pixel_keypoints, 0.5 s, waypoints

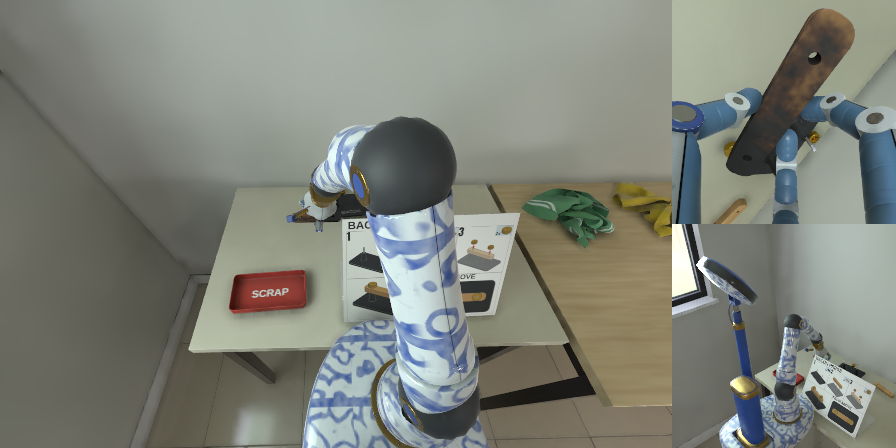R -59 -29 803, -17 26 95, -7 -97 25, 30, tips 0 -27 147, 16 13 144, -17 13 144. Base. Head -1 52. Camera 1596, 0 -62 -79

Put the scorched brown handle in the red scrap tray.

R431527393436568383437551394t500509497i497496498m503496498 B500500500 E499500
